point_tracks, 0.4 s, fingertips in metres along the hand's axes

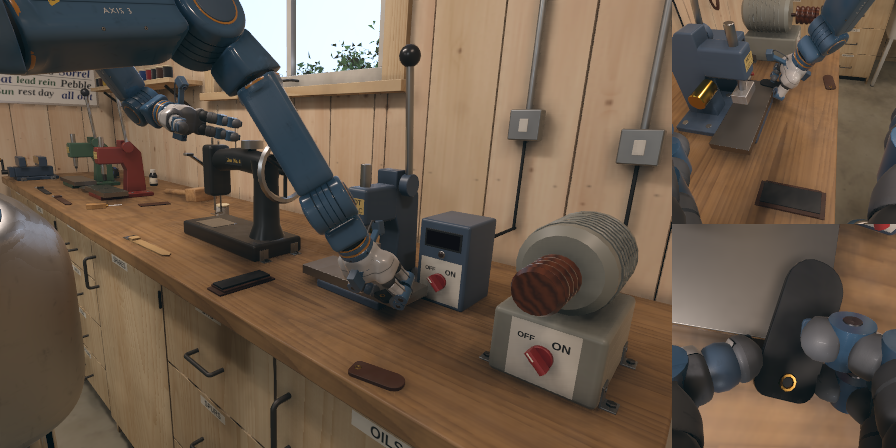R 89 124 738, 46 70 55, 79 -3 -62, 22, tips 0 -23 106, 15 18 106, -18 28 109. L -270 -203 858, 83 34 -44, -51 16 -84, 115, tips 0 72 116, 15 -71 117, -15 -71 117. Camera 339, 3 -97 -23
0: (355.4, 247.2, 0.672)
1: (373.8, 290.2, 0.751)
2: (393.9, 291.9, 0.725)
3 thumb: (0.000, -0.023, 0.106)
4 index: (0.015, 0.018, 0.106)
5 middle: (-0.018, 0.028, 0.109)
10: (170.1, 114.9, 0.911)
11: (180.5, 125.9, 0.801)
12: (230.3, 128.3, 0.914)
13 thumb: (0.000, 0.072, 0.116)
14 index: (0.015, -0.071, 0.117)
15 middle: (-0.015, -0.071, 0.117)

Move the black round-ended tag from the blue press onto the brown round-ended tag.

0: (352.8, 241.5, 0.665)
1: (374.3, 285.7, 0.741)
2: (388.9, 286.9, 0.722)
3 thumb: (0.000, -0.021, 0.105)
4 index: (0.015, 0.021, 0.108)
5 middle: (-0.014, 0.020, 0.106)
10: (170.1, 114.9, 0.911)
11: (180.6, 125.9, 0.801)
12: (230.4, 128.3, 0.914)
